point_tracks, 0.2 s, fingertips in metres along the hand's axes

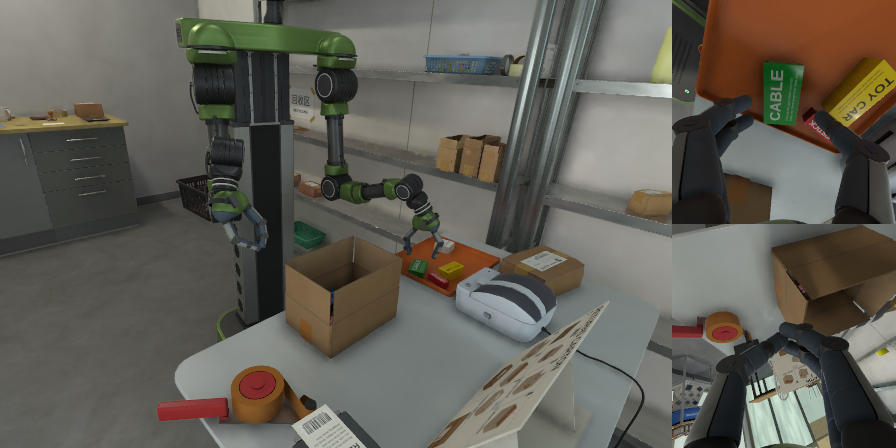R -192 50 918, 54 83 16, 68 -54 50, 0, tips 0 -4 144, 12 3 146, -12 6 146. L 298 98 1307, -4 92 39, 92 18 -35, 68, tips 0 43 146, 12 -42 147, -12 -42 146. Base. Camera 666, 4 -92 -39
0: (227.7, 202.1, 0.899)
1: (253.1, 245.7, 0.913)
2: (259.5, 241.0, 0.923)
3 thumb: (0.000, -0.004, 0.144)
4 index: (0.012, 0.003, 0.146)
5 middle: (-0.012, 0.006, 0.146)
10: (425.2, 219.2, 1.261)
11: (433.5, 253.8, 1.292)
12: (408.2, 248.5, 1.323)
13 thumb: (0.000, 0.043, 0.146)
14 index: (0.012, -0.042, 0.147)
15 middle: (-0.012, -0.042, 0.146)
base: (0.000, 0.000, 0.000)

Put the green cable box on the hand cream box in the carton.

0: (227.7, 202.1, 0.899)
1: (253.1, 245.6, 0.913)
2: (259.5, 241.0, 0.923)
3 thumb: (0.000, -0.003, 0.144)
4 index: (0.012, 0.002, 0.145)
10: (424.6, 221.1, 1.265)
11: (432.9, 255.7, 1.296)
12: (407.6, 250.3, 1.327)
